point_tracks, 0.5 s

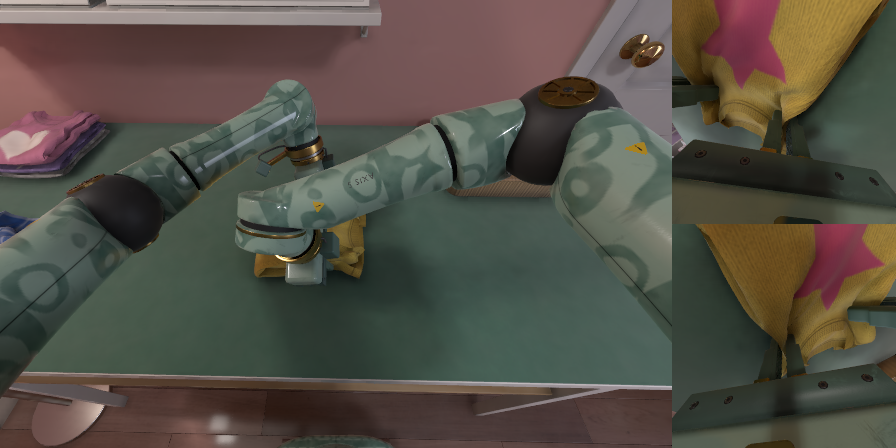R -17 68 503, 26 34 90, 0 -93 36, 8. L -19 -26 578, 26 79 56, -1 -58 82, 8. Base. Head 0 52. Camera 456, 0 -62 -78
0: (300.8, 241.7, 0.395)
1: (325.5, 268.1, 0.498)
2: (325.7, 252.9, 0.508)
10: (307.4, 157.8, 0.511)
11: (326.0, 207.1, 0.590)
12: (325.7, 214.4, 0.567)
base: (0.000, 0.000, 0.000)
head: (-0.001, 0.901)

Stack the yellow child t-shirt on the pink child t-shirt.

0: (292.8, 223.2, 0.365)
1: (320.8, 256.2, 0.467)
2: (321.1, 241.2, 0.477)
10: (301.6, 139.5, 0.481)
11: (322.1, 194.1, 0.559)
12: (321.8, 200.9, 0.537)
